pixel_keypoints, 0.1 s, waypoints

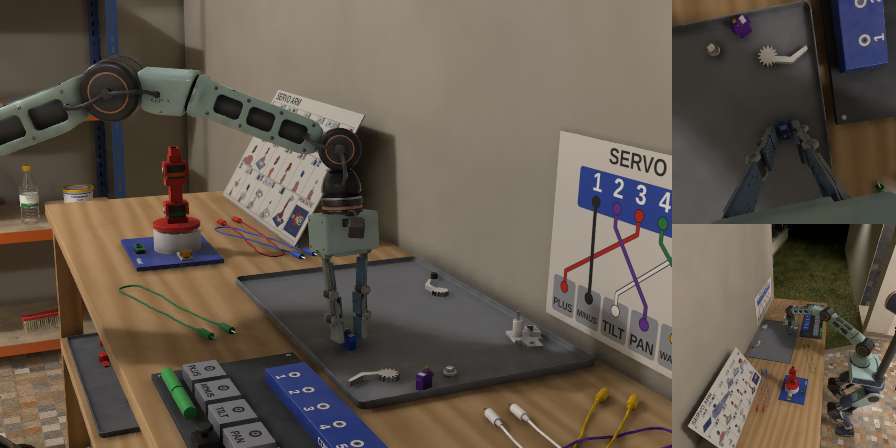R 20 162 1360, 5 99 12, -87 10 -48, 28. Base. Camera 540, 1 -97 -25

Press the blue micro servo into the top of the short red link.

R508539499517650495506652504 B500500500
